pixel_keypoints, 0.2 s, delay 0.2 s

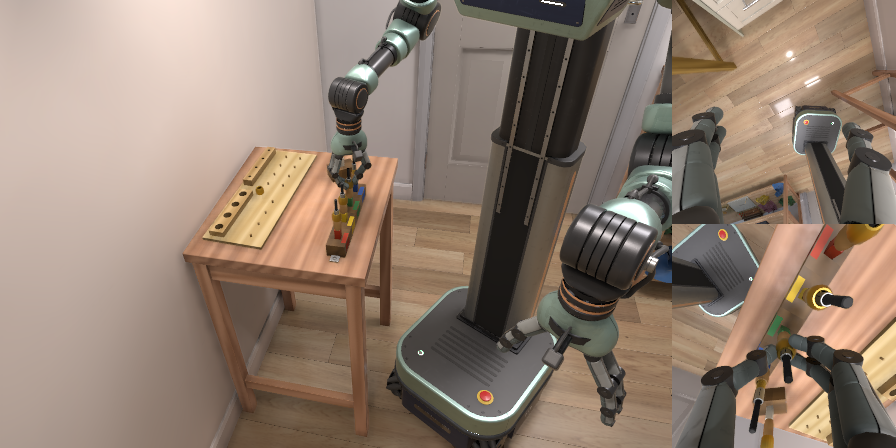R 34 -110 1267, 3 77 64, -95 22 -23, 10, tips 0 -14 144, 12 13 145, -12 13 145. L 292 200 661, 6 76 65, -72 -42 56, 126, tips 0 75 145, 12 -74 147, -12 -74 147. Base. Camera 850, -6 -76 -65

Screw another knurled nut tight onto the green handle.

R512375498516438494509434506t500527486i500479491m500477489 L740637500 B500500500
